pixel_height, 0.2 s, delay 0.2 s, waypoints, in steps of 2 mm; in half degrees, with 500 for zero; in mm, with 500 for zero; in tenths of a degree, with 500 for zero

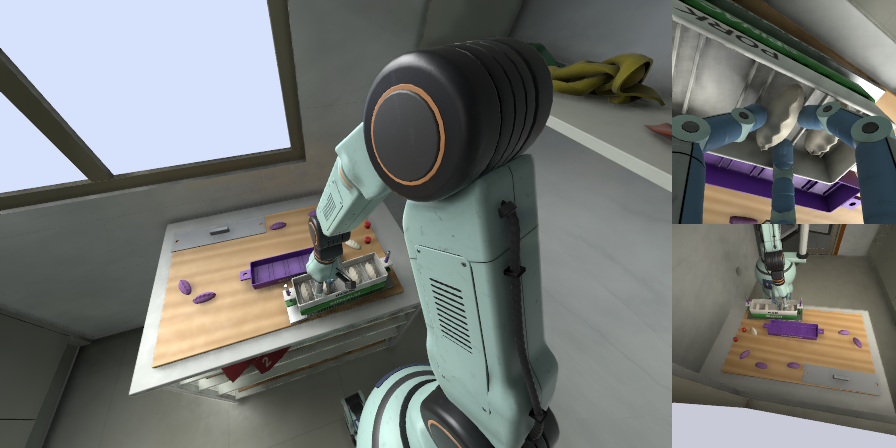R -42 638 318, -11 99 -1, -94 -10 -31, 27, tips 0 -24 146, 18 10 145, -18 9 146. Base. Camera 1552, 0 76 65, 100 0 0

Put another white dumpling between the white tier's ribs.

R321283453499500500485t500504498i502499501m500498500 B500501500
